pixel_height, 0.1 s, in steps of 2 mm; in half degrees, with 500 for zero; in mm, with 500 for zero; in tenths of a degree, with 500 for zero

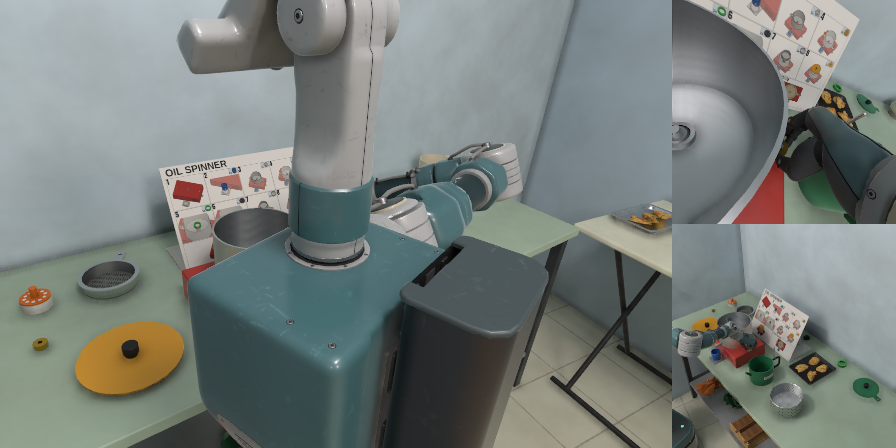R -36 601 998, -16 99 -5, -28 0 96, 16, tips 11 32 123, 25 64 126, 6 63 124, -10 43 56, -22 41 51. Base. Camera 1488, 3 46 89, 100 -6 0

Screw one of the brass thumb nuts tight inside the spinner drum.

R308249443500501500485t517532486i494476490m500484492r500499500l500500500 B500500500
